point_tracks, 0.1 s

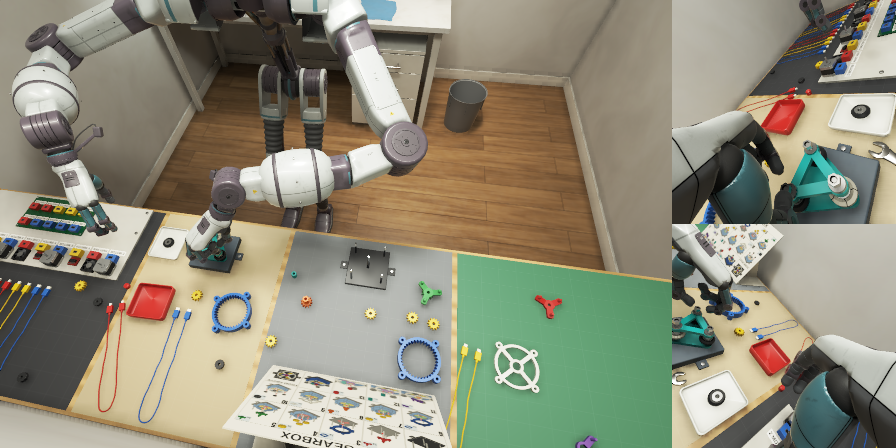R -650 -31 1002, 4 52 86, 30 81 -50, 84, tips 21 6 153, 30 110 154, 6 110 155. L -354 79 1026, 4 52 85, 75 -58 32, 12, tips 24 -36 133, 26 -81 135, 8 -54 93. Base. Camera 984, -4 -52 -85
0: (80.3, 186.7, 0.899)
1: (108.3, 198.0, 1.028)
2: (107.6, 226.9, 0.976)
3: (0.021, 0.006, 0.153)
4: (0.030, 0.110, 0.154)
5: (0.006, 0.110, 0.155)
10: (199.0, 229.4, 0.924)
11: (218.9, 246.7, 1.031)
12: (209.6, 253.2, 1.021)
13: (0.024, -0.036, 0.133)
14: (0.026, -0.081, 0.135)
15: (0.008, -0.054, 0.093)
base: (0.000, 0.000, 0.000)

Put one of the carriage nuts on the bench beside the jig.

0: (80.2, 186.8, 0.899)
1: (108.3, 198.0, 1.028)
2: (107.6, 226.8, 0.976)
5: (0.006, 0.111, 0.155)
10: (199.6, 229.9, 0.926)
11: (219.3, 247.2, 1.034)
12: (210.0, 253.7, 1.024)
13: (0.024, -0.035, 0.133)
15: (0.009, -0.054, 0.093)
